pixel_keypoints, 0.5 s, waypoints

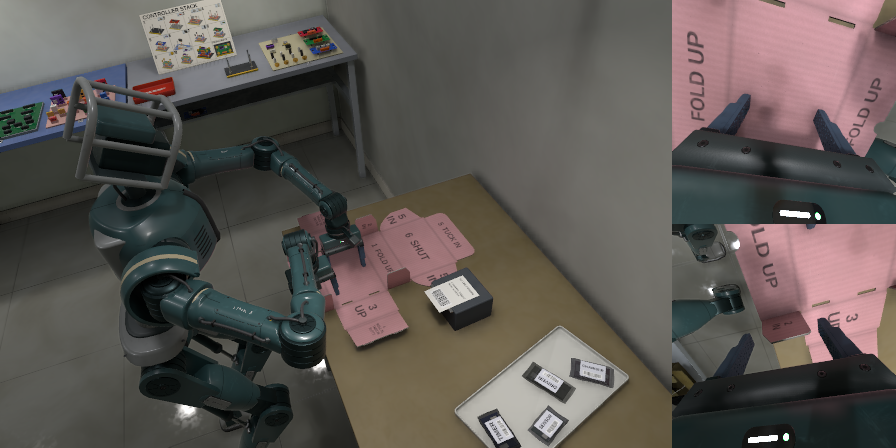R -46 193 1350, 21 70 68, 92 -38 10, 90. L 31 127 1493, 19 84 51, -94 31 -16, 89. Base. Camera 1113, -12 -73 -67

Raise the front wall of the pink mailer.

R473574514465629514503605514 L502516505491576504528557506 B499500500
